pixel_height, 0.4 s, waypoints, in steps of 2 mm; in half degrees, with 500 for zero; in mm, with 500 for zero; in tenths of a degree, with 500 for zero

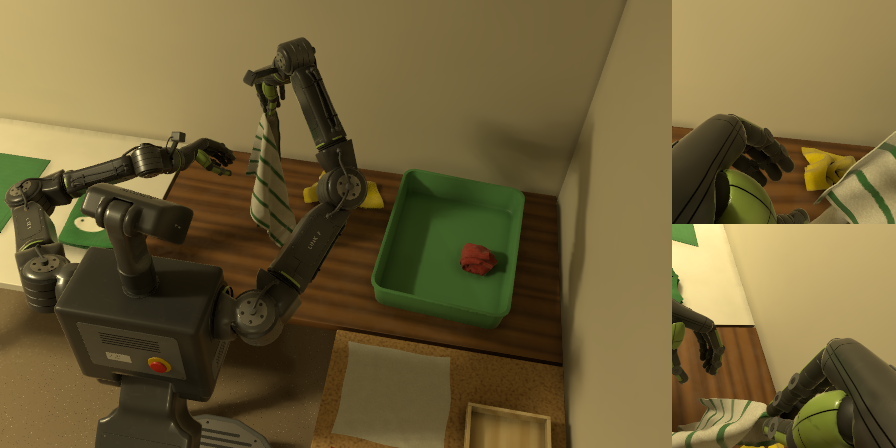R -138 1016 1340, 1 100 1, -58 -1 81, 0, tips 16 35 126, 20 49 125, 4 51 127, -12 47 122, -28 49 109. L -251 1214 1359, 82 58 -1, -4 4 -100, 34, tips 15 -22 124, 21 -71 125, 5 -71 125, -12 -72 122, -27 -74 110. Base. Camera 2248, 2 72 69, 100 -2 0

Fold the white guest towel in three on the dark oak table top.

R267107615t501518494i500493497m500494497r500500500l500500500 L243167515495486500501t500500500i500500500m500500499r500500500l500500500 B500500500
